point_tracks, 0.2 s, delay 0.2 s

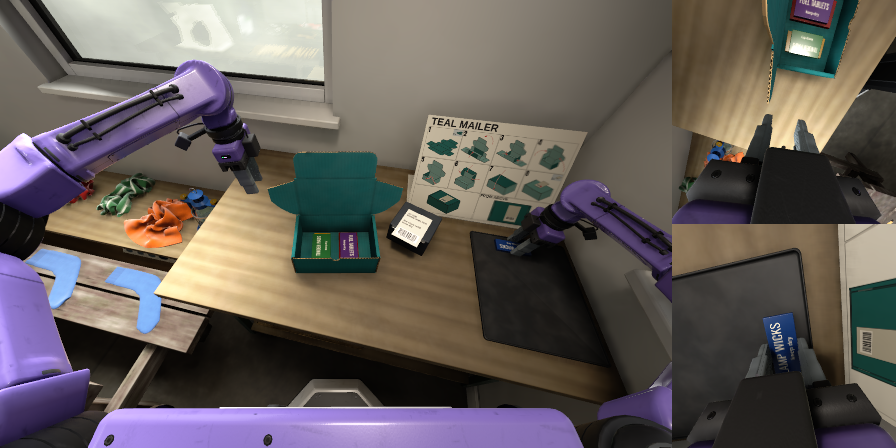R 535 63 727, -17 57 80, 23 -77 60, 38. L -196 -98 580, 13 62 77, 0 78 -63, 33. Base. Head 0 52. Camera 635, 0 -62 -79
0: (550.2, 220.8, 0.631)
1: (517.1, 252.5, 0.710)
2: (513.0, 236.4, 0.745)
10: (228.9, 136.0, 0.487)
11: (249.8, 189.3, 0.563)
12: (254.5, 174.1, 0.596)
base: (0.000, 0.000, 0.000)
head: (-0.001, 0.908)

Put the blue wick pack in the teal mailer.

0: (568.5, 206.3, 0.581)
1: (530.0, 241.0, 0.662)
2: (526.0, 226.1, 0.693)
